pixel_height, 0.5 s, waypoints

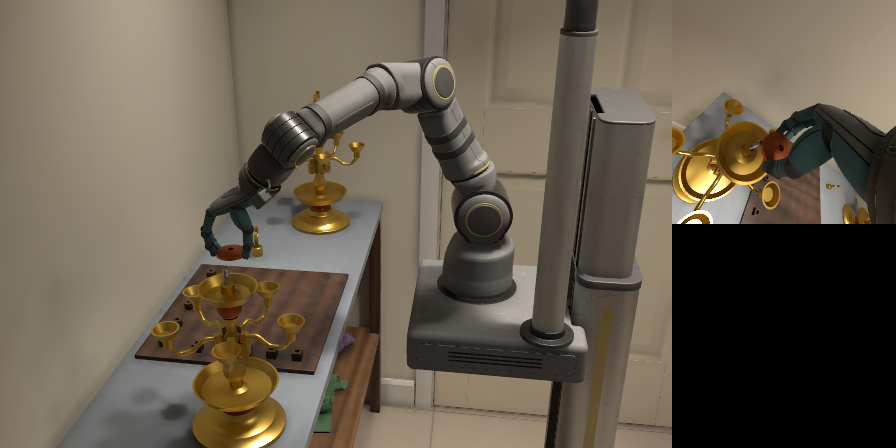R -177 530 1072, 0 100 0, -92 0 38, 39, tips 12 13 104, 20 64 105, 5 65 105. Base. Camera 857, -1 42 91, 100 2 0

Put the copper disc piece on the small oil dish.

R224254324499500501485t502517497i499492499m500493498 B500500500
